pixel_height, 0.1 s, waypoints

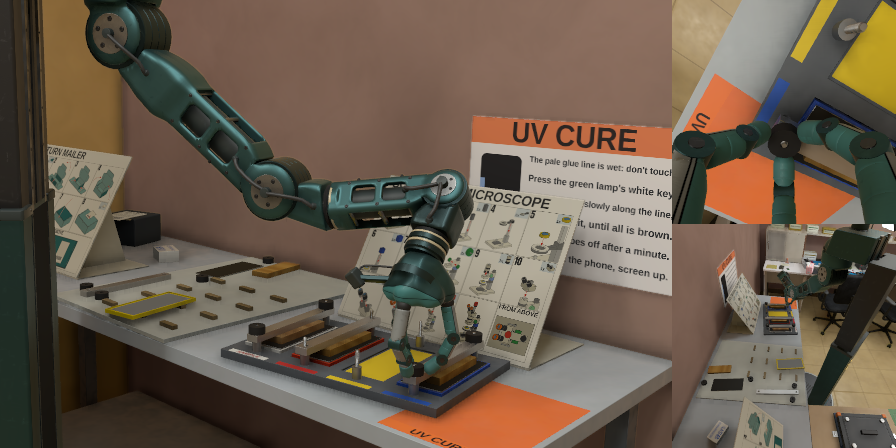R 123 405 1135, 0 100 0, 59 1 81, 25, tips 0 -21 153, 19 11 153, -17 10 152. Base. Camera 467, 0 18 98, 100 -2 0

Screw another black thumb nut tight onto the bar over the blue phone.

R415363061500498499507t500497499i503502499m497501499 B500500500
